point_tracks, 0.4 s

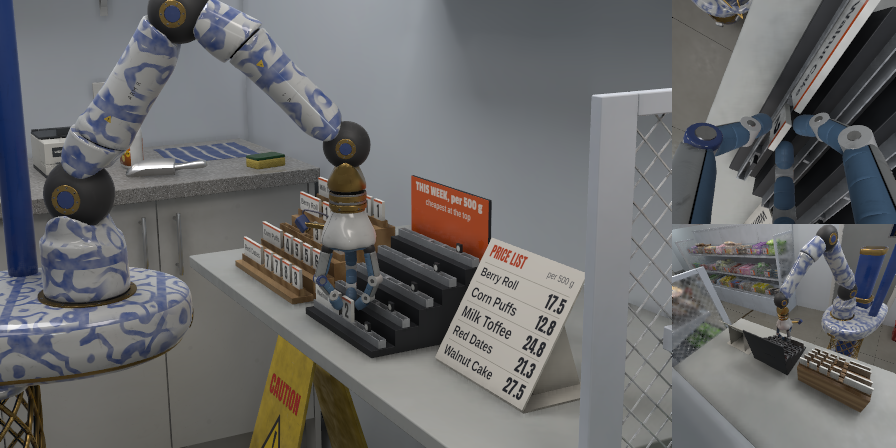R 23 121 1652, 2 97 25, 90 -13 42, 22, tips 0 -21 146, 15 9 147, -15 9 146. Base. Camera 571, -2 -97 -24
0: (347.5, 226.0, 1.622)
1: (337.4, 300.1, 1.643)
2: (360.6, 296.0, 1.660)
3: (0.000, -0.021, 0.146)
4: (0.015, 0.009, 0.147)
5: (-0.015, 0.009, 0.146)
base: (0.000, 0.000, 0.000)

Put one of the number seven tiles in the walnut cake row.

0: (346.1, 211.6, 1.620)
1: (335.8, 286.1, 1.640)
2: (359.4, 282.0, 1.658)
3: (0.000, -0.020, 0.147)
4: (0.016, 0.010, 0.147)
5: (-0.016, 0.010, 0.147)
